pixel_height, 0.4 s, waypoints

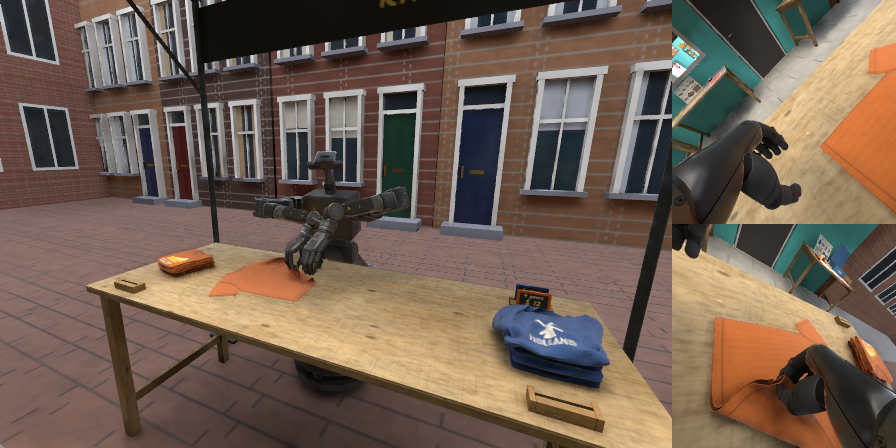R -172 480 1258, -1 100 -1, -85 -1 -53, 0, tips 16 46 121, 21 59 126, 4 57 124, -12 53 121, -28 56 109. L -85 414 1077, 0 100 0, 60 0 80, 52, tips 15 -13 124, 21 -80 125, 4 -81 125, -12 -81 121, -28 -83 109. Base. Camera 545, 0 22 98, 100 0 0

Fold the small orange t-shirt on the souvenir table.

R300262080498482504500t502513494i499486495m500499500r500501500l500501500 L305271109500504500503t500501500i500499500m500499500r500499500l500499500 B500500500
